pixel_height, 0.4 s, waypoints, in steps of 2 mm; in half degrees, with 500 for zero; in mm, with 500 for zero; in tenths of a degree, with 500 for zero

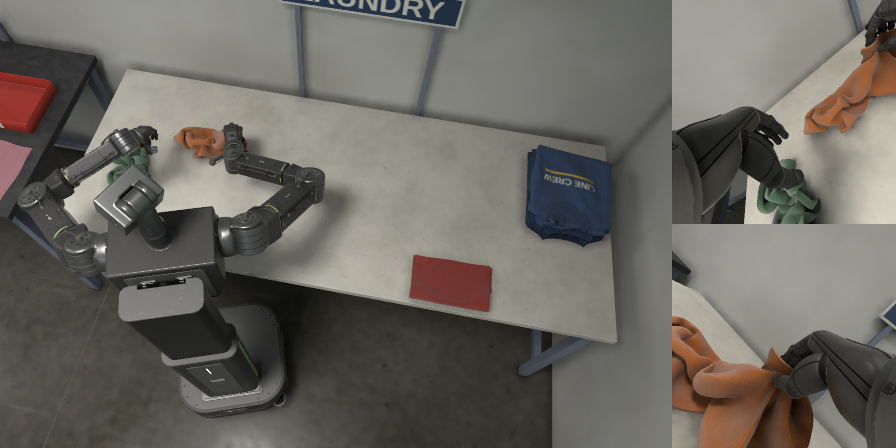R -349 1526 1133, -9 83 56, -14 -56 82, 3, tips 15 34 103, 19 50 106, 3 50 105, -11 43 102, -23 44 92. L -598 1464 1039, 0 100 9, -6 9 -99, 46, tips 12 -10 104, 18 -68 105, 3 -69 105, -11 -69 102, -23 -71 92. Base. Camera 2467, 2 89 45, 100 -2 0

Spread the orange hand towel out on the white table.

R227129509470494494497t502524488i498483493m500491496r500500500 L152144502500500500501t500500500i500500500m500500500r500500500l500500500 B500500500
